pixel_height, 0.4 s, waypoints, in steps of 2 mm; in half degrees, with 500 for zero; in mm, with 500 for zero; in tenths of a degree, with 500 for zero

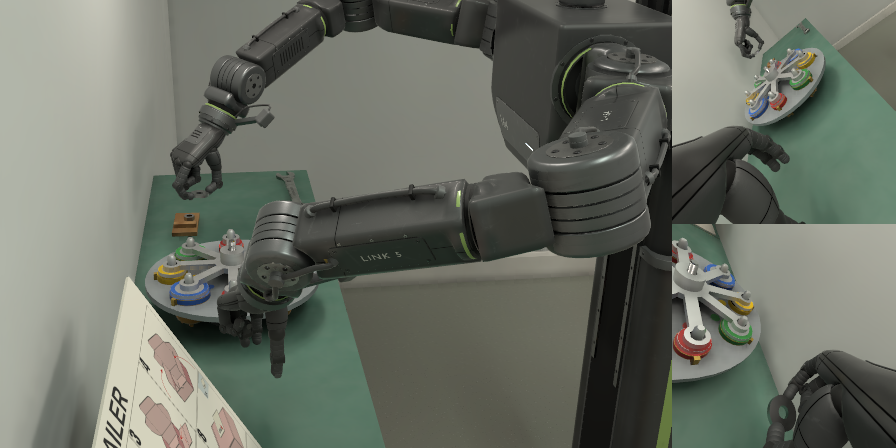R -219 531 1348, 0 100 1, -72 0 -69, 14, tips 14 20 91, 15 57 92, 5 37 55, -8 35 48, -18 35 44. L -81 542 891, 0 100 0, 46 0 -89, 62, tips 13 -2 105, 20 -77 106, 5 -77 105, -9 -34 55, -18 -33 50. Base. Camera 1419, 0 39 92, 100 -1 0

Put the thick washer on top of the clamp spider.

R219218452499500500486t500503499i501495498m500500500r500500500l500500500 L262351439500500500501t500500500i500500500m500500500r500500499l500500499 B500500500
